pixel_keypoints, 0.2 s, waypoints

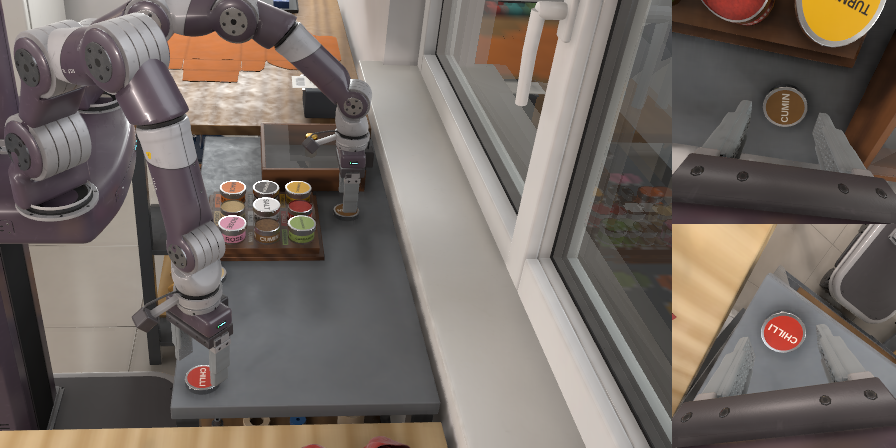R -209 215 1196, -6 83 56, -76 -40 51, 70. L 25 -58 1631, -5 83 55, -10 -55 83, 70. Base. Camera 893, 6 -83 -55

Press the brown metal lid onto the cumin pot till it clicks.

R364616500385727500346683500 L514383500508441500513475500 B500500500
